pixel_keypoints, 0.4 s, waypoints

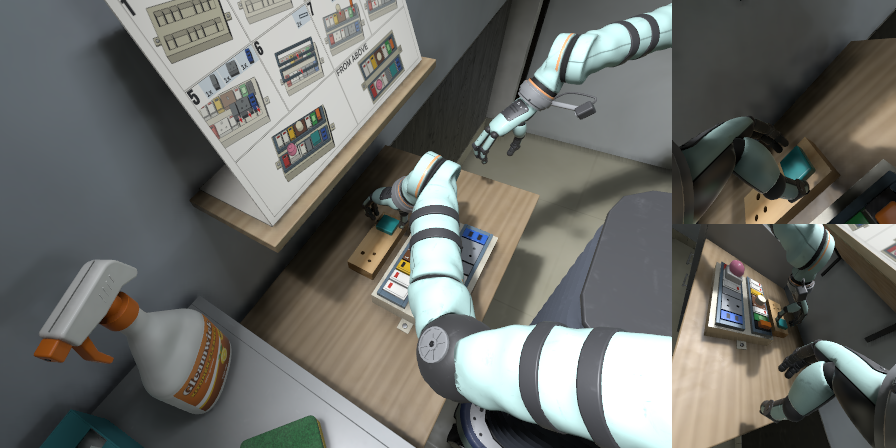R 332 -143 748, 14 60 79, -97 23 -1, 43, tips 13 11 104, 18 68 105, 4 67 105. L 110 -11 772, 14 60 79, 82 38 -43, 50, tips 13 -8 104, 17 -70 105, 3 -71 105. Base. Camera 671, -14 -60 -79

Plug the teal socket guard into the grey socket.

R673321500675389500642400500t500500500i500499500m500500500 L549439514566506511535486513t500500500i500500500m500500500
